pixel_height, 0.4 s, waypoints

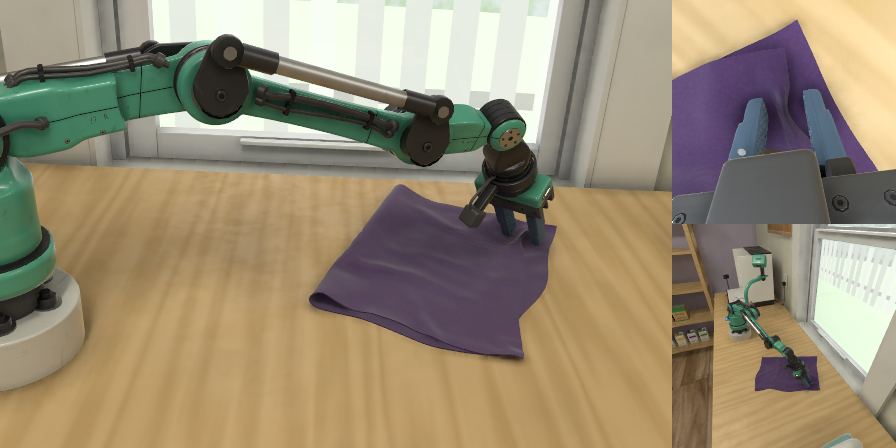R 236 402 815, 34 85 41, 78 -2 -62, 26. Camera 420, 2 44 90, 100 -4 0

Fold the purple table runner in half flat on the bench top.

R522228018500500500491
